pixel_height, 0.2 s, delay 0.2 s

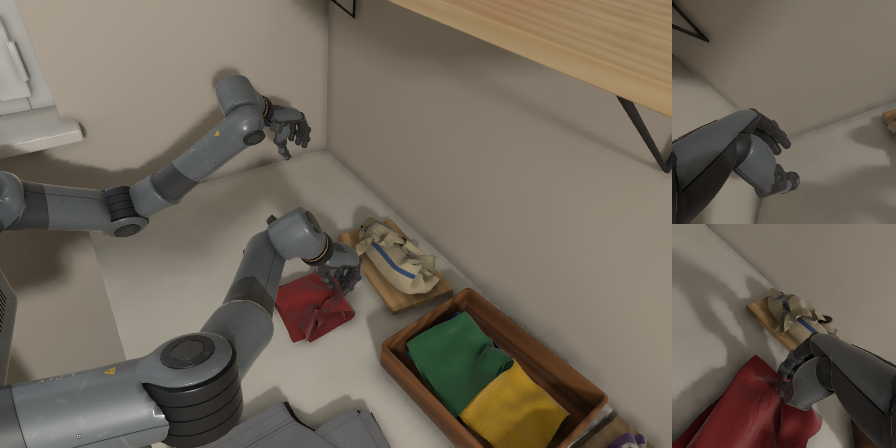R 16 710 661, -4 100 -2, 82 5 57, 0, tips 17 42 121, 24 57 124, 6 58 125, -13 52 121. L -83 555 947, 13 98 17, -57 21 -79, 36, tips 17 -20 124, 26 -73 125, 6 -74 124, -15 -74 121. Camera 740, 2 64 77, 100 -3 0

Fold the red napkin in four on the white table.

R336280031500500500510t500491502i500504500m500503500r499510500 L293147184500500500501t500500500i500500500m500501500r500499500
